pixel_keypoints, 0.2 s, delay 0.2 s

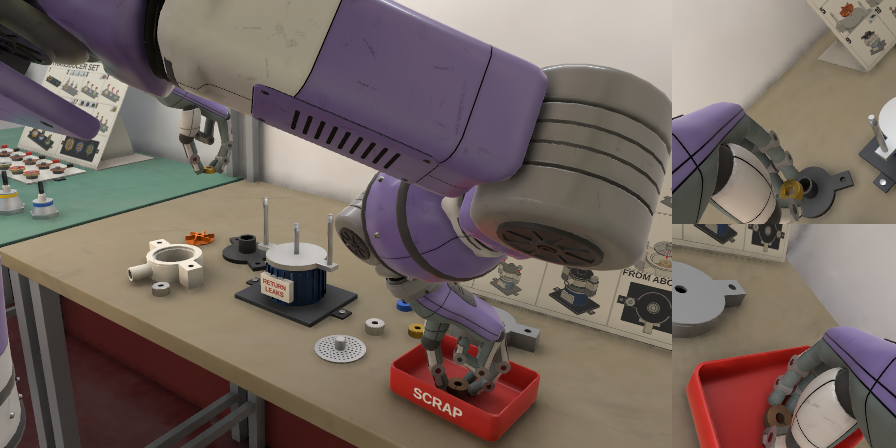R 143 180 685, -3 94 33, 100 4 -2, 19, tips 16 28 124, 25 61 125, 6 63 125, -10 43 56. L -205 -95 942, -3 94 34, -78 19 -60, 14, tips 15 -33 124, 24 -62 125, 6 -61 125, -10 -43 56. Base. Camera 416, 3 -94 -33

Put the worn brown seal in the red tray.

R632590500601729500641731500t499497500i499504500m500504500r500500500 L368296500366411504377409496t502490497i499508497m500502499r500500500
